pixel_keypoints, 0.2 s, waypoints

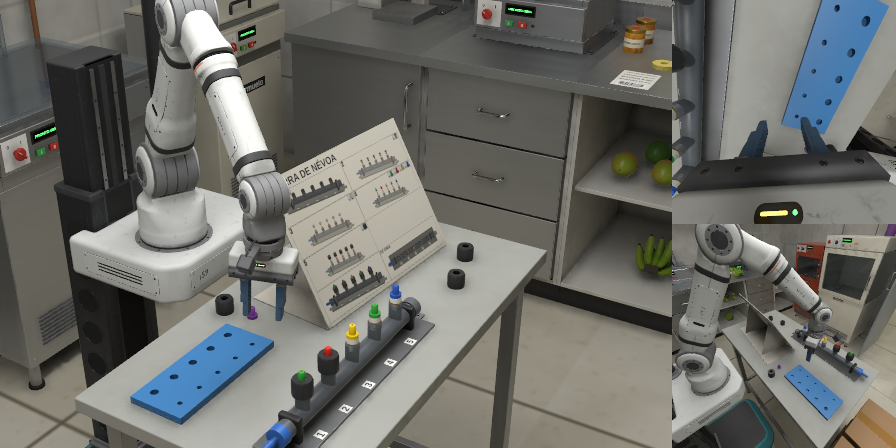R -126 149 1624, -5 87 49, -98 -13 13, 47. Camera 987, -1 -89 -46

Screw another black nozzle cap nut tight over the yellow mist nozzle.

R414530529430612536393615522
